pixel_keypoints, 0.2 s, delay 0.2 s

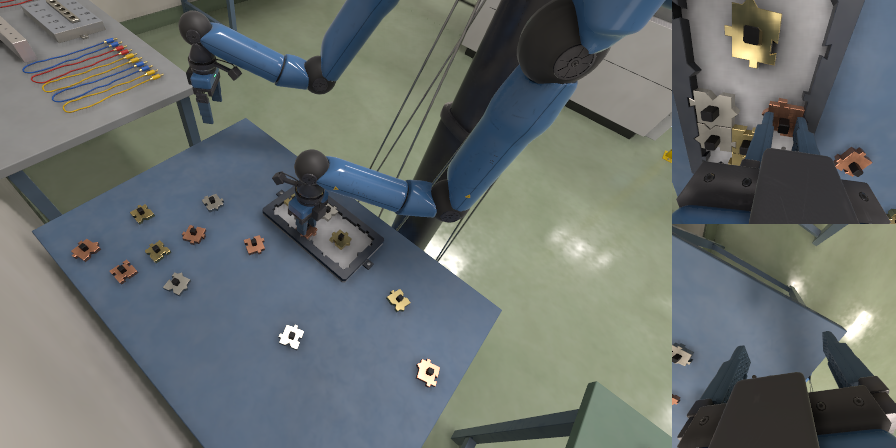R -362 -340 996, -12 57 81, 4 -82 58, 94. L -79 4 913, -12 57 82, -65 57 -50, 28. Base. Camera 791, 12 -57 -81

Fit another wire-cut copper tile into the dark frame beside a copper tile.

R368269500 L462452462454502466467488466 B500500500
